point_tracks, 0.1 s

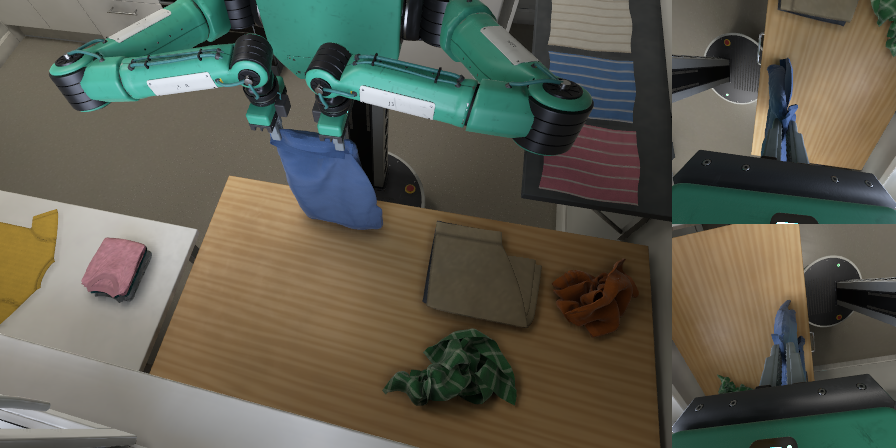R -132 -207 967, 10 43 90, 23 -89 40, 7. L 10 -179 938, 10 44 89, -23 88 -41, 7. Base. Camera 1984, -9 -43 -90
0: (263.1, 94.1, 0.859)
1: (274.7, 136.1, 0.962)
2: (278.2, 126.4, 0.972)
10: (334.0, 103.9, 0.831)
11: (338.3, 146.5, 0.933)
12: (341.1, 136.4, 0.944)
base: (0.000, 0.000, 0.000)

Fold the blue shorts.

0: (261.9, 106.3, 0.864)
1: (273.7, 146.4, 0.967)
2: (276.8, 137.5, 0.976)
10: (332.3, 116.1, 0.835)
11: (336.9, 156.6, 0.937)
12: (339.4, 147.7, 0.947)
